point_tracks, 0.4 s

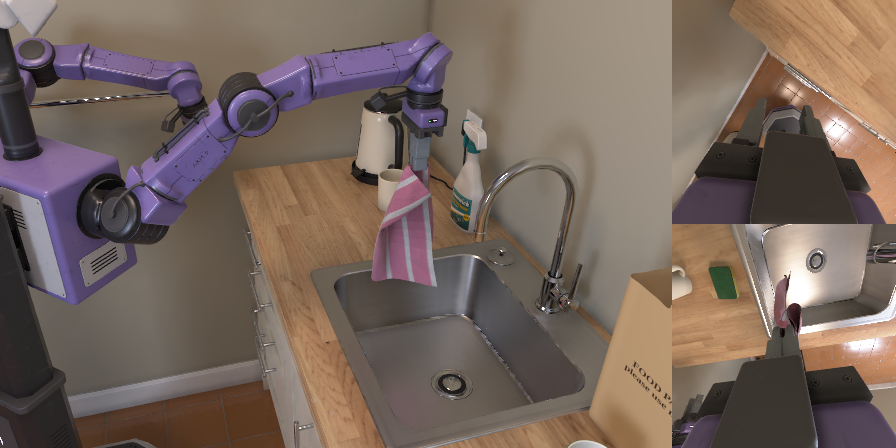R 164 -122 1248, -1 85 52, 27 50 -82, 5. L -328 -189 1637, 19 74 64, 66 39 -65, 50. Camera 1751, 0 -86 -52
0: (422.4, 104.3, 1.185)
1: (415.2, 159.1, 1.258)
2: (419.9, 164.4, 1.238)
10: (194.2, 111.2, 1.559)
11: (216.6, 154.9, 1.614)
12: (202.5, 146.4, 1.659)

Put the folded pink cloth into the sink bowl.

0: (419.5, 134.9, 1.219)
1: (413.1, 187.1, 1.289)
2: (416.8, 191.6, 1.273)
10: (194.1, 111.2, 1.559)
11: (216.5, 154.9, 1.614)
12: (202.4, 146.4, 1.659)
